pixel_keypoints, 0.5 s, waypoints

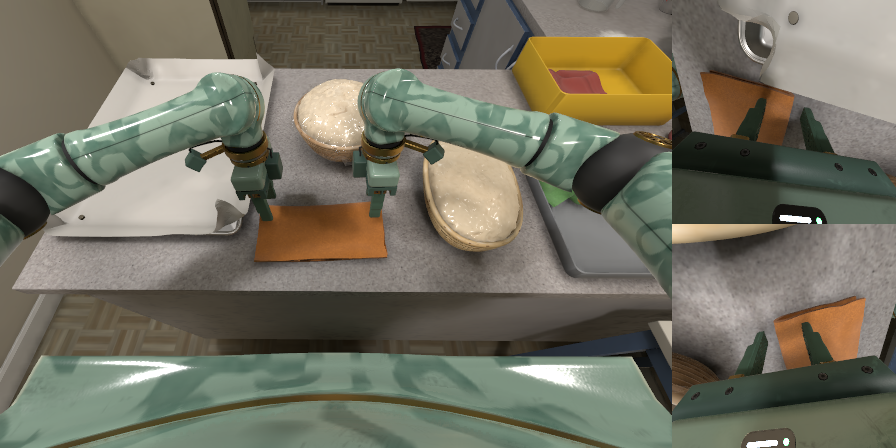R 74 -47 567, 0 60 80, 3 80 -60, 48. L -134 -39 562, 6 60 79, -2 -79 61, 48. Base. Head 0 60. Camera 498, 0 -50 -87

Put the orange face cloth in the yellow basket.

R543399519534450515537488517 L416404519435455516431494517 B500500500
